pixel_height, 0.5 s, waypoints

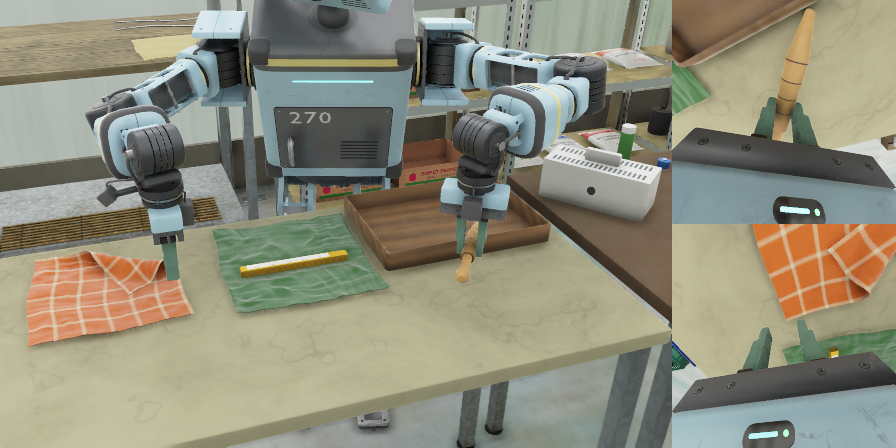R -274 651 1025, 0 100 -1, -29 1 96, 37. L 238 670 1116, 1 100 0, 96 -1 -29, 22. Base. Camera 757, 0 49 87, 100 0 0

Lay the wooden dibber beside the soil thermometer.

R170265105500500500500 L366242085500567501490 B500500500
